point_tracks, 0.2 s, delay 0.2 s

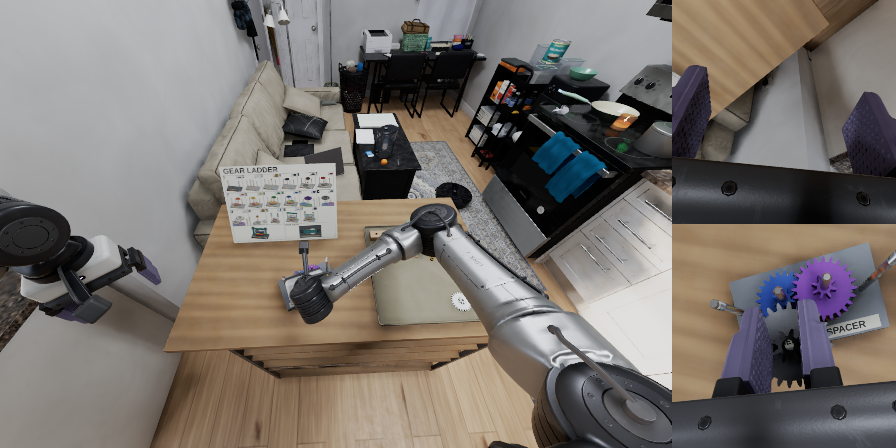R -94 151 644, -25 -5 97, 94 -27 22, 21. L -378 118 391, 0 64 77, -77 49 -41, 94. Base. Head -40 50. Camera 750, 0 -64 -77
0: (307.5, 289.9, 0.528)
1: (295.1, 277.9, 0.639)
2: (309.1, 273.3, 0.648)
10: (51.7, 253.3, 0.299)
11: (77.8, 311.9, 0.367)
12: (154.3, 271.5, 0.414)
base: (0.000, 0.000, 0.000)
head: (-0.697, 0.872)

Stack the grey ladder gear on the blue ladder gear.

0: (304.4, 283.2, 0.538)
1: (296.2, 271.4, 0.651)
2: (303.0, 269.2, 0.656)
10: (51.5, 253.4, 0.299)
11: (77.6, 311.9, 0.367)
12: (154.2, 271.5, 0.414)
head: (-0.696, 0.872)
